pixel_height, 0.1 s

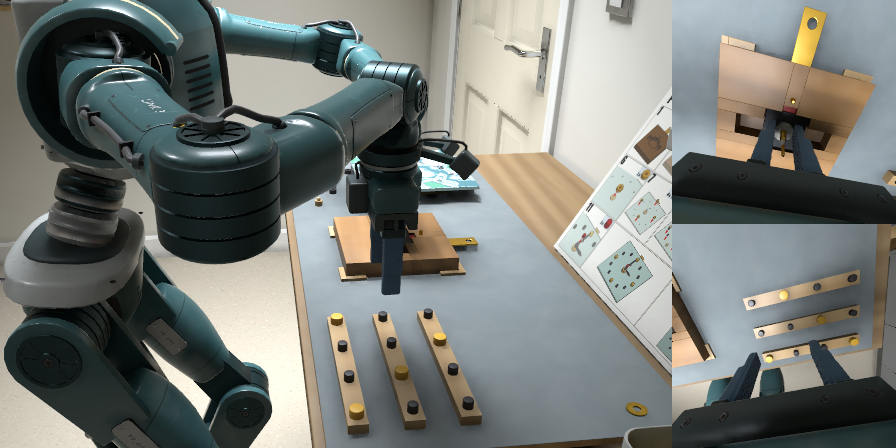R 57 377 708, 0 100 0, 11 0 -99, 67. L 94 455 979, -1 100 0, 13 0 -99, 23. Base. Camera 498, 0 41 91, 100 0 0

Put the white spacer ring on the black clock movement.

R384267121 L394232041500500499495 B500500500
